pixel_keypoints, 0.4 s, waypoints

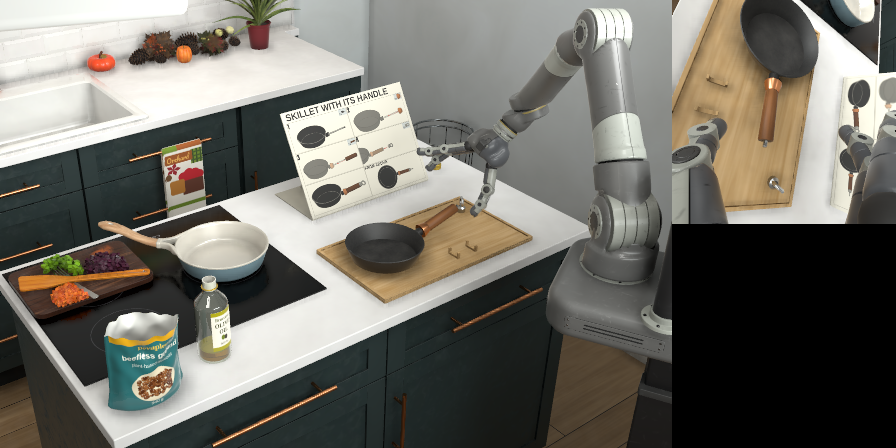R 306 -99 2287, -63 71 30, -64 -70 31, 143, tips 0 -85 176, 30 121 161, 0 82 179, -30 122 160. Base. Camera 2099, 0 -87 -49

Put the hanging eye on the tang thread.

R638383525642459532600424531t500513500i500504497m500482500r500504496 B500500500
